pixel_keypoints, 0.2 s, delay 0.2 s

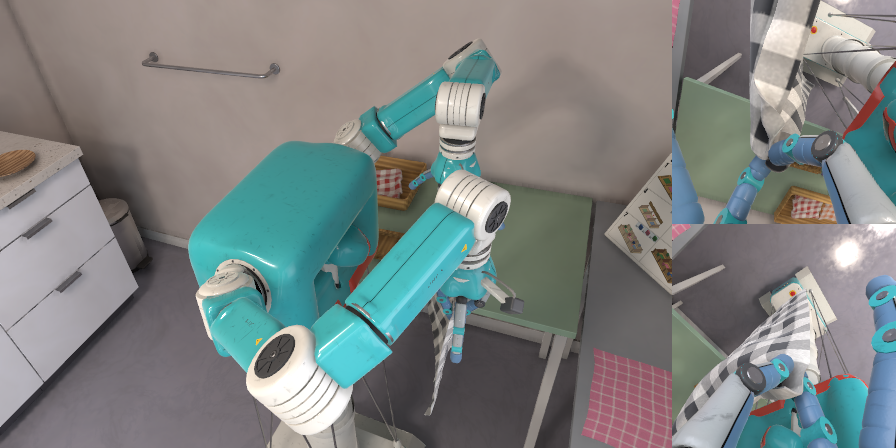R 185 132 766, 9 73 68, -97 -9 23, 0, tips 0 0 123, 76 0 122, 0 9 128, -75 0 122. L 218 -27 957, 9 77 63, -73 48 -49, 0, tips 0 -5 113, 99 0 106, 0 -17 119, -96 0 108. Base. Camera 1095, -9 -78 -62

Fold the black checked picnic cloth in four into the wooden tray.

R629549500629633500616630500t500523482i500500500m500459467r500500500 L620395499613481499619473499t500497498i499500501m500510495r500500500 B543496604
